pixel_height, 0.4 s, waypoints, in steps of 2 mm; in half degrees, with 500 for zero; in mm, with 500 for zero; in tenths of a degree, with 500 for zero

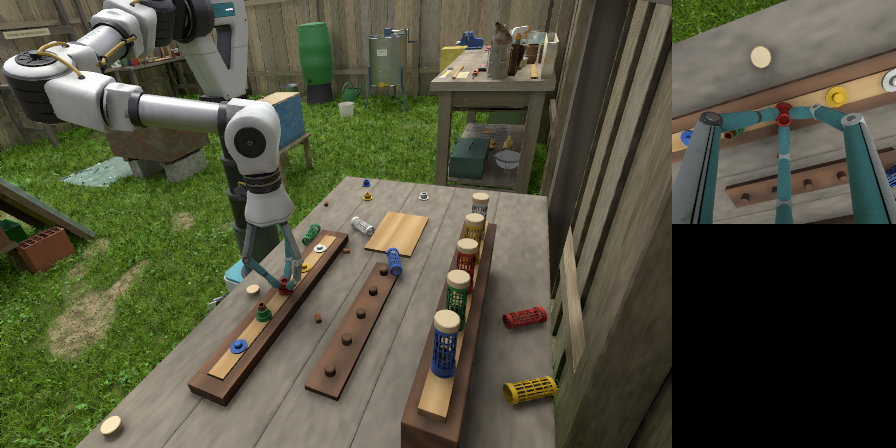R -142 454 568, 0 100 0, 95 0 31, 14, tips 0 -13 199, 12 7 199, -12 7 200. Base. Camera 1303, -5 51 86, 100 9 0

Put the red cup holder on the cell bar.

R285289413500500500486t500509497i488493495m512492495 B500500500
